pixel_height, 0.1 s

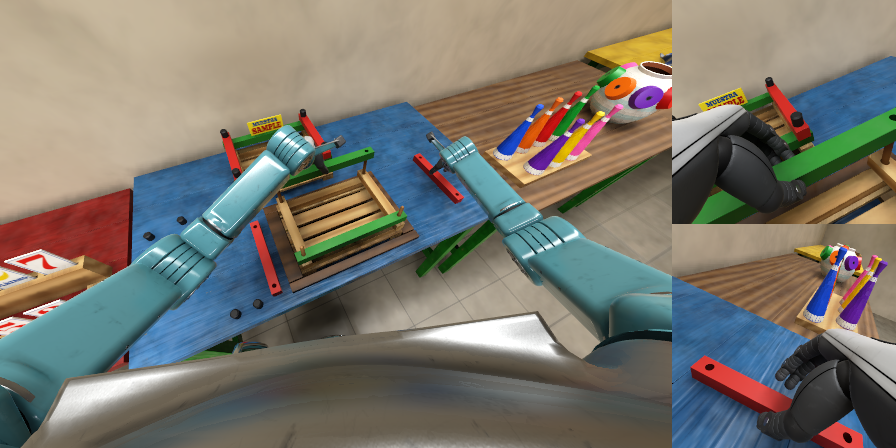R 352 549 564, -19 91 37, 89 0 45, 41, tips 15 19 124, 21 75 125, 4 75 125. L -38 448 471, 39 90 19, 41 2 -91, 21, tips 15 -28 124, 21 -64 125, 4 -64 125. Base. Camera 609, 0 85 53, 100 0 0

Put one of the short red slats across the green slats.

R438168060500500500499t500500500i500500500m500500500 L322167155500500500486t501486496i500509497m500504499
